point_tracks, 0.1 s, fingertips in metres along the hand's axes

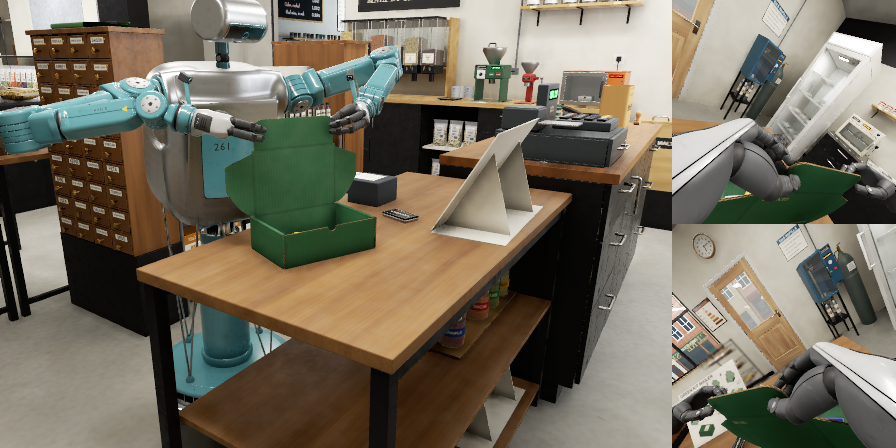R -175 -207 1169, 79 8 61, 56 33 -76, 12, tips 15 33 124, 21 60 125, 4 61 125. L -12 -238 1272, -82 39 -42, -55 -34 76, 13, tips 15 -32 124, 21 -61 125, 5 -59 125. Base. Camera 425, 0 -95 -30
0: (205.6, 118.7, 1.095)
1: (253.1, 128.3, 1.181)
2: (259.5, 131.2, 1.157)
3 thumb: (0.015, 0.033, 0.124)
4 index: (0.021, 0.060, 0.125)
5 middle: (0.004, 0.061, 0.125)
10: (369.5, 109.4, 1.322)
11: (326.5, 123.0, 1.284)
12: (333.9, 125.7, 1.259)
13 thumb: (0.015, -0.032, 0.124)
14 index: (0.021, -0.061, 0.125)
15 middle: (0.005, -0.059, 0.125)
base: (0.000, 0.000, 0.000)

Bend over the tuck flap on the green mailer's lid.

0: (205.4, 118.9, 1.096)
1: (253.9, 128.6, 1.178)
2: (258.7, 130.8, 1.159)
3 thumb: (0.015, 0.037, 0.124)
4 index: (0.021, 0.055, 0.125)
5 middle: (0.004, 0.056, 0.125)
10: (369.5, 109.2, 1.322)
11: (327.2, 123.2, 1.282)
12: (333.1, 125.5, 1.262)
13 thumb: (0.015, -0.035, 0.124)
14 index: (0.021, -0.057, 0.125)
15 middle: (0.004, -0.054, 0.125)
